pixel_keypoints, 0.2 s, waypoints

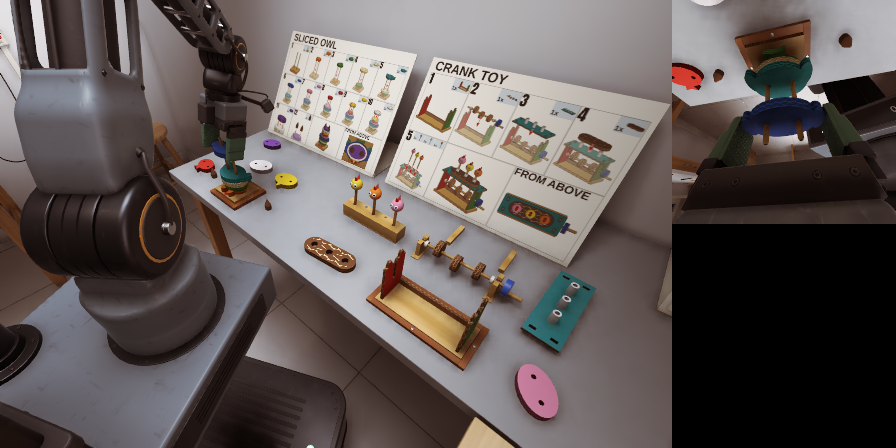R -250 -168 718, -18 86 48, 73 44 -52, 86. Base. Camera 1227, -2 -75 -67

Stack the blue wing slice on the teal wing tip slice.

R397308532376380506401402512 B500500500
